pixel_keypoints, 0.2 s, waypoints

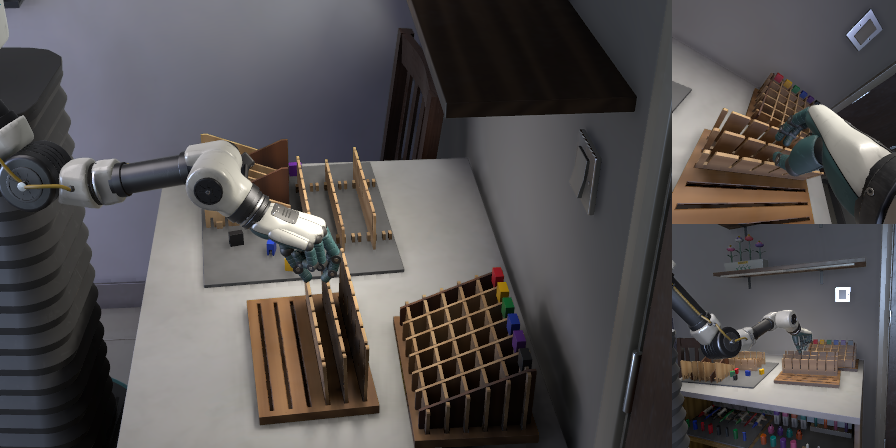R -31 76 1632, 25 84 49, 95 -14 -26, 16, tips 15 31 124, 24 63 125, 7 62 125, -10 41 64, -22 40 58. Base. Camera 1067, -1 -85 -53

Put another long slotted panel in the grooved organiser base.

R469459508472557508491558508t500500501i500500500m500500500r500500501l500500500 B500500500
